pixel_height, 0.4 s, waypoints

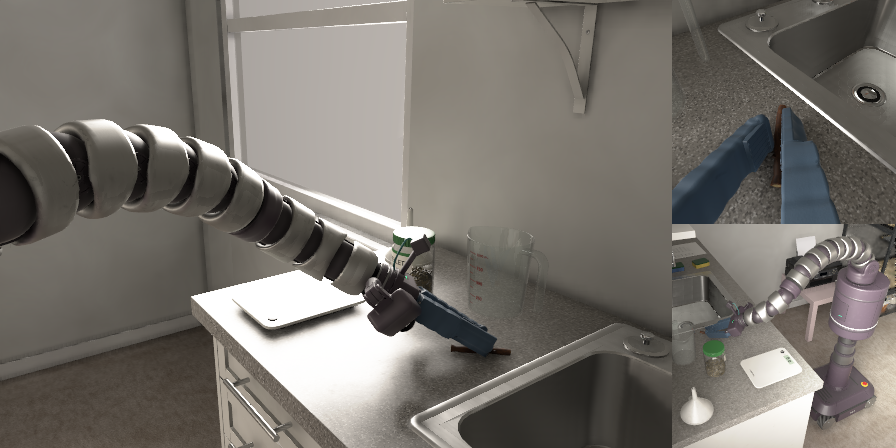R 236 456 821, 86 49 -10, -3 -15 -99, 12. Camera 477, 0 30 96, 100 1 0

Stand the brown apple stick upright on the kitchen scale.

R484343022514511476506
